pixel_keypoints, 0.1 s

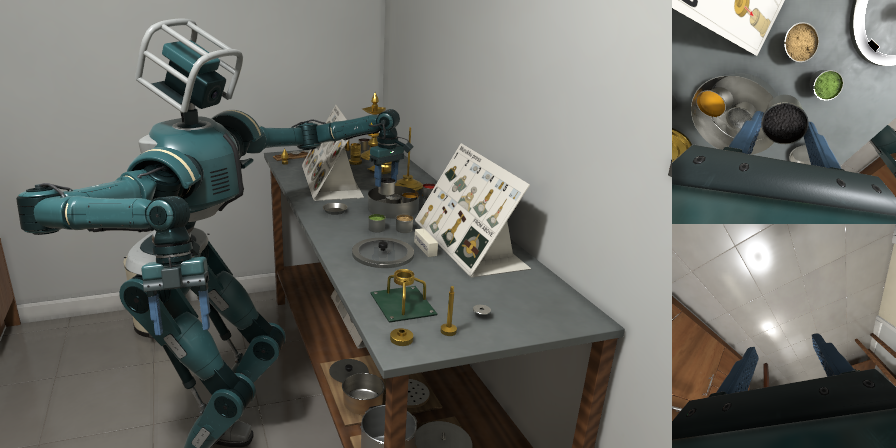R -285 188 1127, 10 99 8, 99 -11 5, 76. L 169 -145 2049, 0 92 39, -82 22 -53, 57. Base. Camera 1621, 0 -92 -40

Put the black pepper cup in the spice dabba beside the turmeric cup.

R339554500 L561382515552435517567430512 B500500500
